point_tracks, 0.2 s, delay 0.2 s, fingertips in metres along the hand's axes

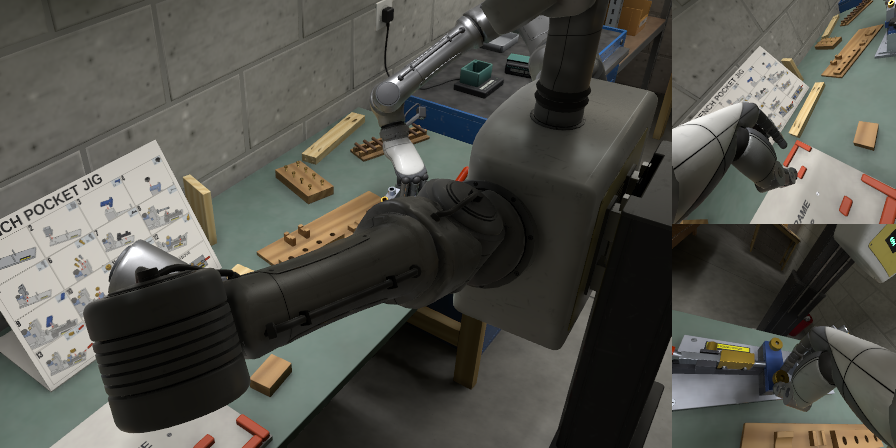R 168 -49 1571, 0 80 59, 38 55 -75, 5, tips 17 38 132, 17 72 134, 7 47 73, -11 44 64. L -250 167 1044, 0 81 59, 37 55 -75, 20, tips 14 -26 134, 17 -76 135, 7 -47 80, -11 -43 71. Base. Camera 1806, 0 -81 -59
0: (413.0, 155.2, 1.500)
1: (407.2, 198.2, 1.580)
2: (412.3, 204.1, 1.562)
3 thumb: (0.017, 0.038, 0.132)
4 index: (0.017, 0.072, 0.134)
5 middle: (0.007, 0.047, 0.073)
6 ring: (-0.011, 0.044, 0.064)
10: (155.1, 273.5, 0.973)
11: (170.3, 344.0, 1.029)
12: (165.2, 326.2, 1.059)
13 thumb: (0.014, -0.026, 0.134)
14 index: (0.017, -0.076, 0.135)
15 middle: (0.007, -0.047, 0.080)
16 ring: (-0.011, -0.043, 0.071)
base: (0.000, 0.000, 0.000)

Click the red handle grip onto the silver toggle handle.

0: (414.7, 154.7, 1.499)
1: (412.4, 198.7, 1.577)
2: (410.6, 203.5, 1.561)
3 thumb: (0.024, 0.086, 0.099)
4 index: (0.031, 0.012, 0.092)
5 middle: (0.007, 0.048, 0.068)
6 ring: (-0.011, 0.046, 0.060)
10: (155.8, 273.1, 0.973)
11: (170.9, 343.5, 1.028)
12: (165.9, 325.9, 1.058)
13 thumb: (0.015, -0.026, 0.134)
14 index: (0.017, -0.075, 0.135)
